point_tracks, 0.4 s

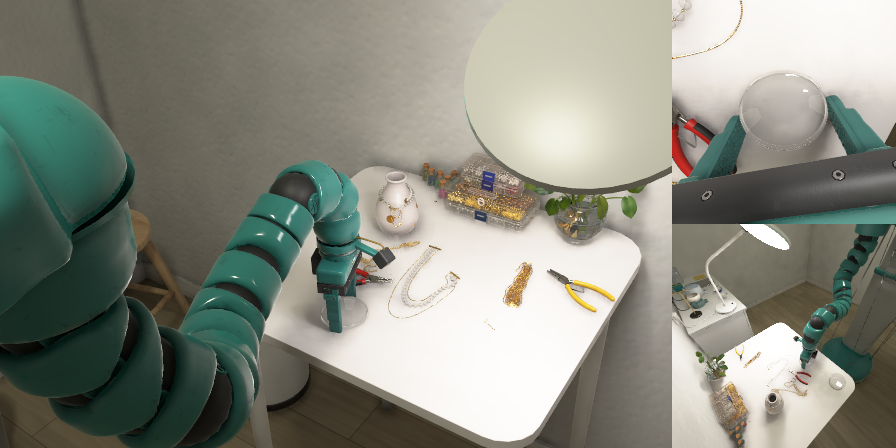R 12 146 1255, 6 84 54, -28 54 -80, 80. Camera 819, -6 -84 -54
0: (337.9, 250.7, 1.190)
1: (349.7, 289.7, 1.295)
2: (334.0, 326.3, 1.216)

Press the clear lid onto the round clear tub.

0: (336.8, 241.7, 1.182)
1: (347.9, 283.5, 1.283)
2: (333.7, 316.1, 1.211)
